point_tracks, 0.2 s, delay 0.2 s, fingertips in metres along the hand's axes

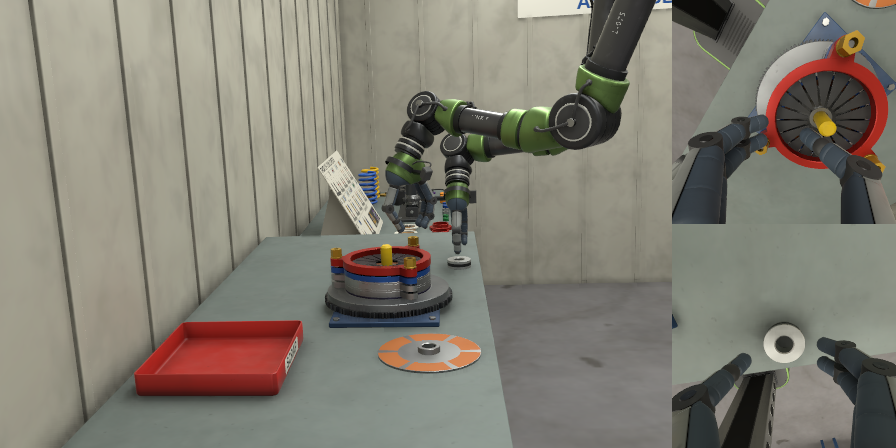R 306 48 1937, 6 98 20, 21 -21 95, 72, tips 0 -45 146, 12 44 147, -12 44 147. L 161 -3 1666, 12 97 23, -90 21 -39, 34, tips 0 26 145, 12 -25 147, -12 -25 147. Base. Camera 519, -6 -98 -20
0: (456.4, 194.7, 1.913)
1: (456.5, 246.5, 1.894)
2: (458.7, 238.0, 1.981)
3 thumb: (0.000, -0.045, 0.146)
4 index: (0.012, 0.044, 0.147)
5 middle: (-0.012, 0.044, 0.147)
10: (404.2, 166.7, 1.638)
11: (399.1, 224.4, 1.655)
12: (420.9, 219.1, 1.676)
13 thumb: (0.000, 0.026, 0.145)
14 index: (0.012, -0.025, 0.147)
15 middle: (-0.012, -0.025, 0.147)
base: (0.000, 0.000, 0.000)

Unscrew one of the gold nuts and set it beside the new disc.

0: (456.4, 194.7, 1.914)
1: (456.5, 246.6, 1.894)
2: (458.8, 237.9, 1.982)
3 thumb: (0.000, -0.045, 0.145)
4 index: (0.012, 0.043, 0.147)
10: (406.7, 176.1, 1.708)
11: (401.1, 231.2, 1.726)
12: (422.6, 226.3, 1.746)
13 thumb: (0.000, 0.027, 0.145)
14 index: (0.012, -0.025, 0.146)
15 middle: (-0.012, -0.025, 0.146)
